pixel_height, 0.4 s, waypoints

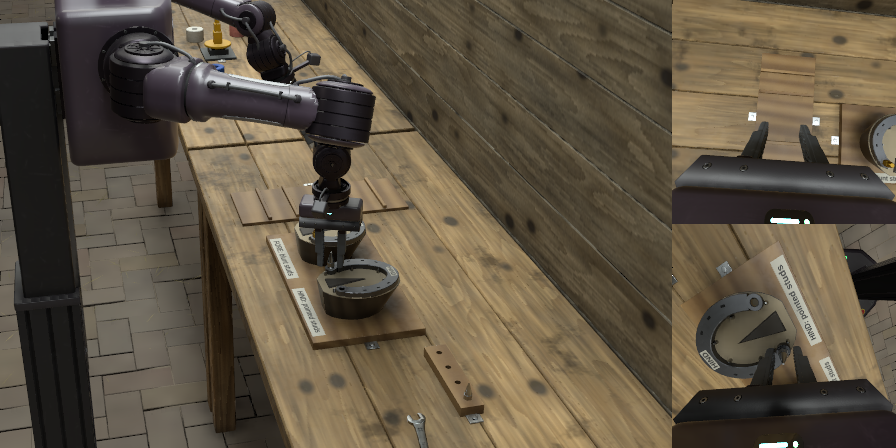R 5 932 1688, 0 100 0, -99 0 14, 26. L -50 860 2130, 41 90 10, 25 -1 -97, 44. Camera 1029, 1 45 89, 100 -2 0

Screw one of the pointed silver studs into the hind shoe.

R330258097500401500500 L306133169500502501500
